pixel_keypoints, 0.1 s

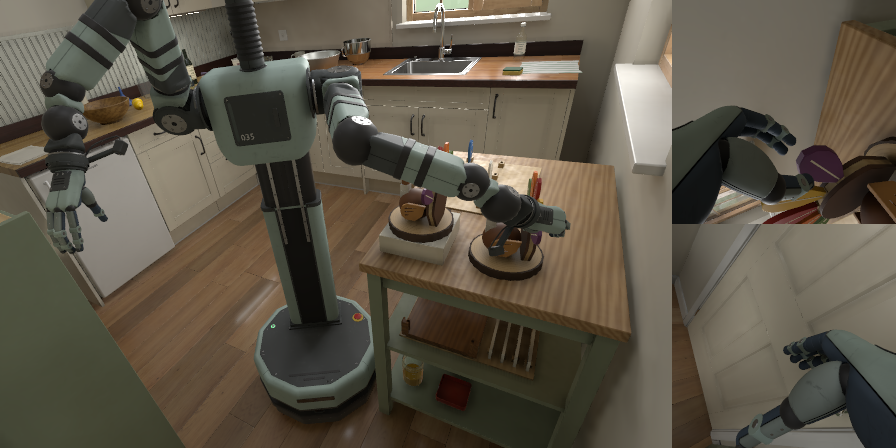R -466 14 706, 11 83 55, 3 55 -84, 81, tips 13 -10 103, 18 89 104, 3 90 105, -11 90 102. L 450 13 816, 33 17 93, -93 -8 35, 32, tips 13 -17 105, 20 -61 106, 5 -61 105, -8 -34 55. Base. Camera 699, -11 -83 -55

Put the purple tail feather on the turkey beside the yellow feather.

R222425500 L716470458689488466719491463t500501500i500500500m500500500r500500500 B500500500
